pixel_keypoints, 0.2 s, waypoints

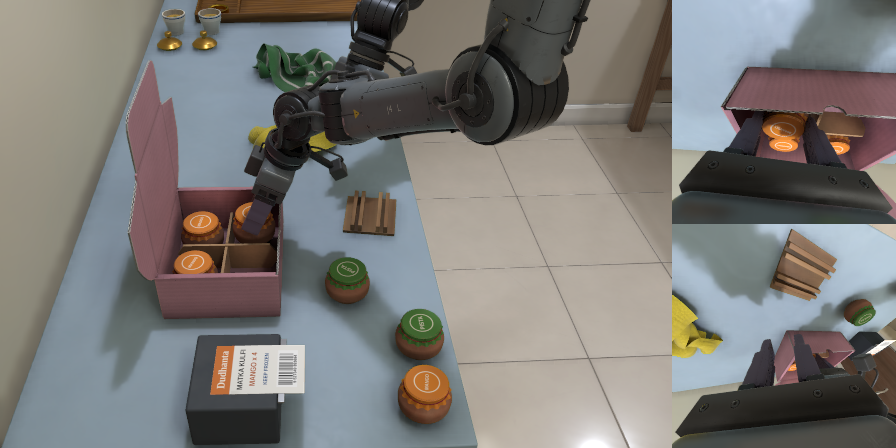R 7 -156 1164, -33 90 27, 49 41 -77, 30. L -129 -17 1091, -40 68 62, -12 63 -77, 55. Base. Camera 754, 1 -77 -63

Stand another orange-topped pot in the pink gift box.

R527264500 L446416511415520507426473512 B500500500
